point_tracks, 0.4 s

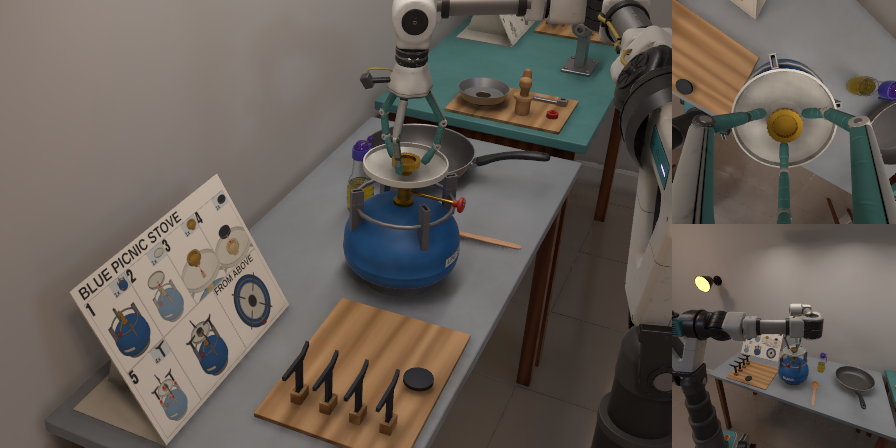R 135 -125 1734, -1 84 54, 38 -50 78, 62, tips 0 -38 199, 32 19 199, -32 19 199. Base. Camera 1089, 1 -85 -53
0: (407.9, 102.3, 1.669)
1: (397.8, 168.3, 1.702)
2: (411.1, 149.6, 1.766)
3: (0.000, -0.038, 0.199)
4: (0.032, 0.019, 0.199)
5: (-0.032, 0.019, 0.199)
base: (0.000, 0.000, 0.000)

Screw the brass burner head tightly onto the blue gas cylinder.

0: (408.1, 102.4, 1.670)
1: (409.2, 165.9, 1.711)
2: (400.1, 152.2, 1.757)
3: (0.000, -0.029, 0.199)
4: (0.025, 0.014, 0.199)
5: (-0.025, 0.014, 0.199)
